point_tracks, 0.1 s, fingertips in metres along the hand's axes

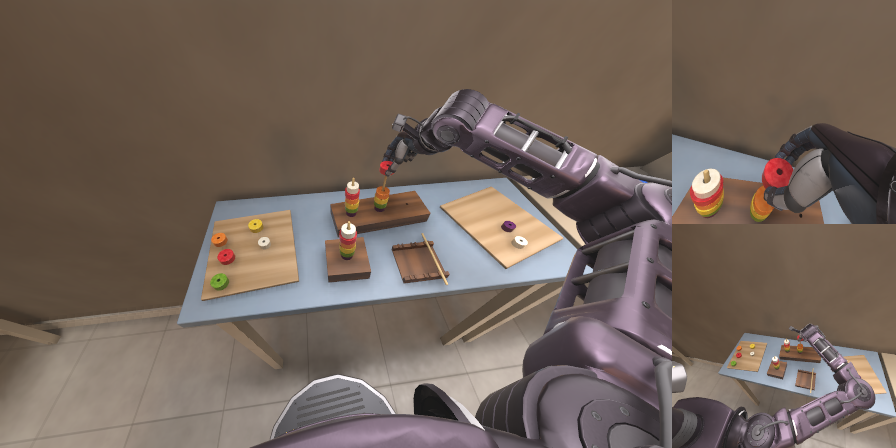R 126 -140 537, -37 57 73, 12 -75 65, 31, tips 13 17 104, 20 60 106, 5 61 106, -9 35 51, -18 33 46. Base. Camera 1358, 0 -65 -76
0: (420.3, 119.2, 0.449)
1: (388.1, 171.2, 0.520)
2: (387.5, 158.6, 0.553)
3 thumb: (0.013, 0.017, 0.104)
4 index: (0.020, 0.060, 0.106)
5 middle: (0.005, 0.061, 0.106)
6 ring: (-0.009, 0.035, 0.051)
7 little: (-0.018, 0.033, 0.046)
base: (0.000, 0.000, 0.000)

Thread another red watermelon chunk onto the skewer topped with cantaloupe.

0: (419.6, 120.1, 0.449)
1: (387.5, 170.0, 0.526)
2: (387.0, 161.1, 0.549)
3 thumb: (0.013, 0.022, 0.104)
4 index: (0.020, 0.057, 0.105)
5 middle: (0.005, 0.058, 0.105)
7 little: (-0.018, 0.034, 0.046)
